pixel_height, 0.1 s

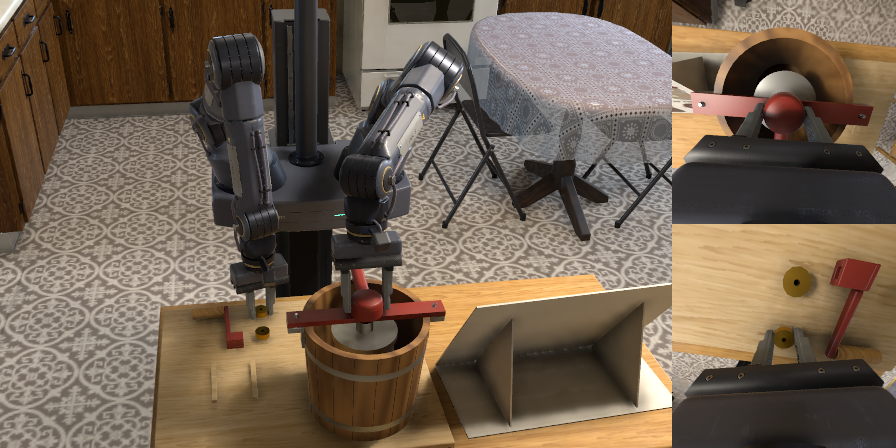R -141 1018 1292, 0 100 1, -92 0 -40, 28. L 66 805 1046, 3 98 -20, -99 0 -14, 56. Base. Camera 1045, 1 53 85, 100 -2 0

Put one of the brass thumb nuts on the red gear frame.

R260309026500500500472 L366302239500500500518 B500500500
